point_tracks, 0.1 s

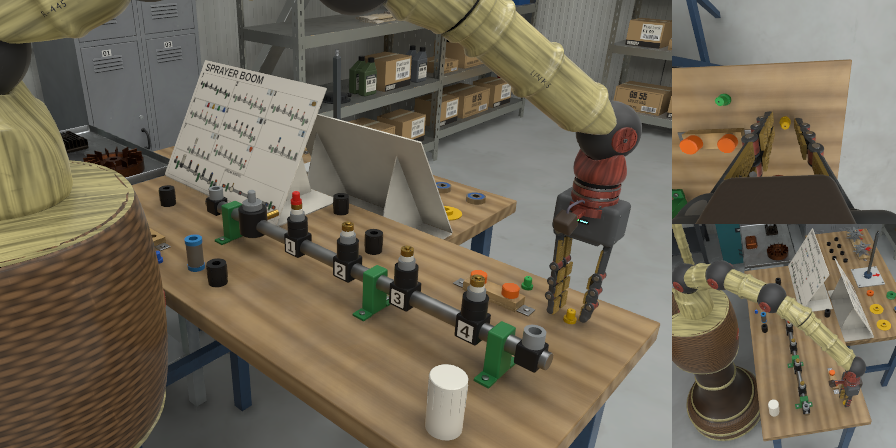R 369 123 956, -1 90 43, 72 31 -62, 33. Base. Camera 558, 0 -90 -43
0: (585.7, 233.3, 0.904)
1: (555.2, 295.6, 0.972)
2: (587.9, 308.8, 0.939)
base: (0.000, 0.000, 0.000)

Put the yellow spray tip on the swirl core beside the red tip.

0: (585.1, 234.7, 0.905)
1: (554.9, 296.8, 0.973)
2: (587.5, 310.0, 0.940)
